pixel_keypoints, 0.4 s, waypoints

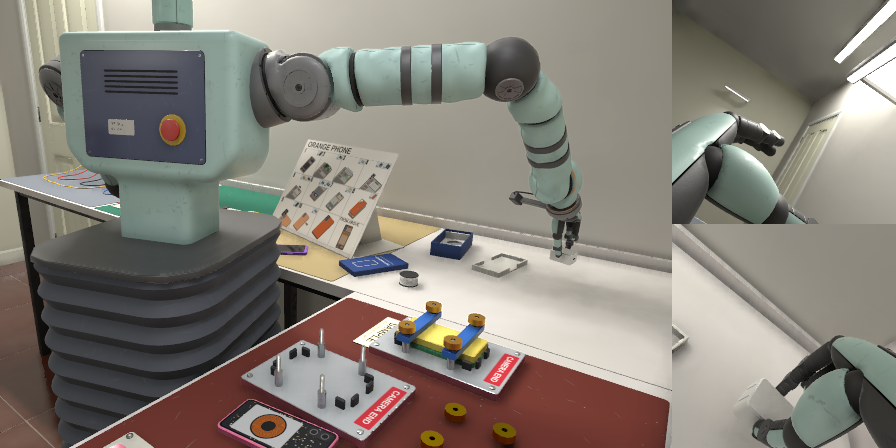R 488 54 1026, 5 93 36, 78 -26 57, 16, tips 13 19 104, 13 57 105, 5 38 53. L -449 -480 1333, 9 -37 93, 89 45 10, 81, tips 13 10 103, 18 -89 104, 3 -89 105. Base. Camera 386, 2 -96 -27

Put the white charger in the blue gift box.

R700433544694513548694507544t501513497i502486496m500500500 L320244500 B500500500
